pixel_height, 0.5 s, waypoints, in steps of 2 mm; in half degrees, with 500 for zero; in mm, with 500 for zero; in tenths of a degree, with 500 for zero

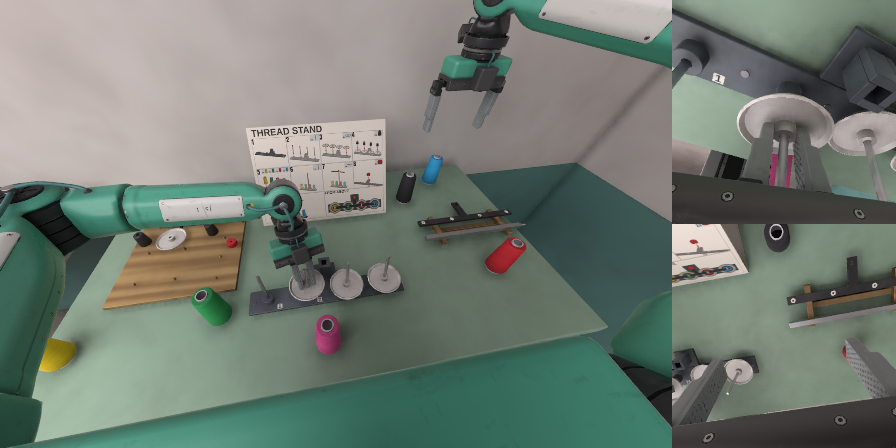R 261 219 500, 0 100 0, 99 0 16, 110. L -70 487 256, 17 90 -39, 91 1 42, 19. Base. Camera 1321, 0 74 67, 100 0 0

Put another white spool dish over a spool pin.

R452122551500500500500 L307287402501500500481 B500500500
